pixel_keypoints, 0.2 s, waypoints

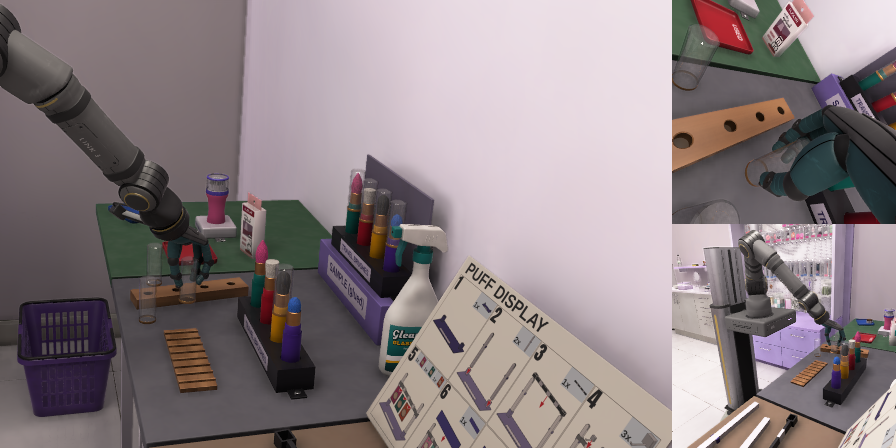R -255 94 1393, -9 94 32, 63 -20 75, 22, tips 13 21 104, 18 56 105, 3 56 106. Base. Camera 623, 9 -94 -32

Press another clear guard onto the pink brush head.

R370433484361536488373531480t501509498i500495499m500495499 B500500500
